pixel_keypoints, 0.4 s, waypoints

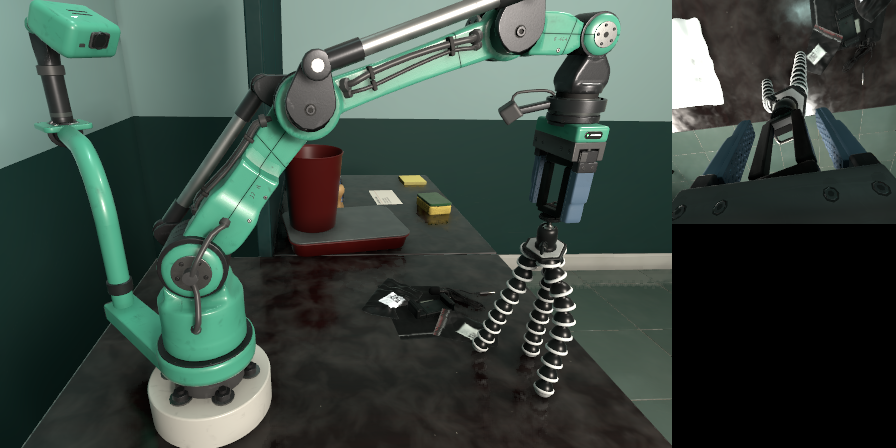R 257 -26 495, 0 92 39, -10 -39 92, 56. Camera 416, 2 -92 -39

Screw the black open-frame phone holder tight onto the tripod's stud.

R738308501744482505691451496
